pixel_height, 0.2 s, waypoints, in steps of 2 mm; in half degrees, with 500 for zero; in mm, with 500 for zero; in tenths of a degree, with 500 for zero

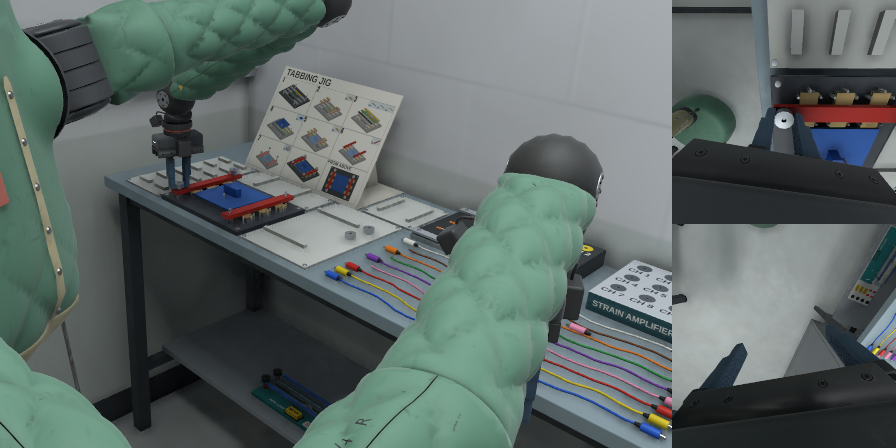R 209 428 637, 0 100 0, 19 0 98, 110. L -344 627 1677, 0 100 0, 83 0 55, 25. Base. Camera 1500, 2 39 92, 100 -5 0

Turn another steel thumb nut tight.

R517373536 L178181436500523500488 B500500500
